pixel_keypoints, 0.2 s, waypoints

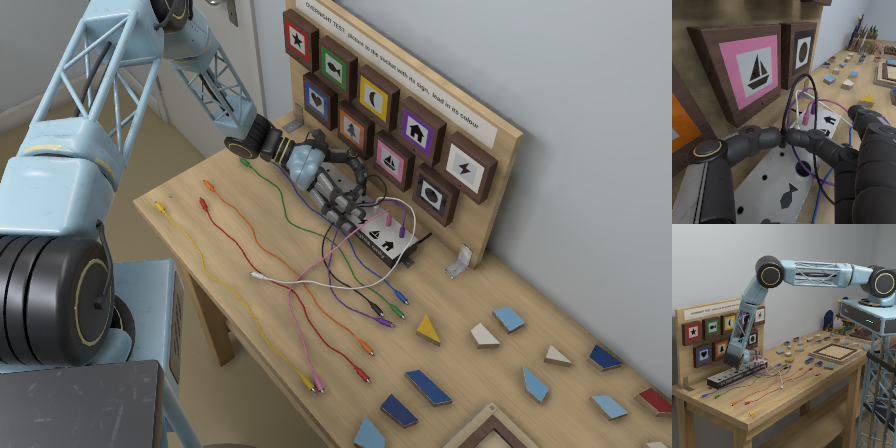R 60 -83 1388, 91 40 10, -28 78 -56, 4, tips 0 -16 158, 30 93 177, 0 12 161, -30 93 177. Base. Camera 1156, 0 -60 -80

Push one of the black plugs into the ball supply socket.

R477415506526443504525452507t500511493i500500500m500484490r500500500 B500500500
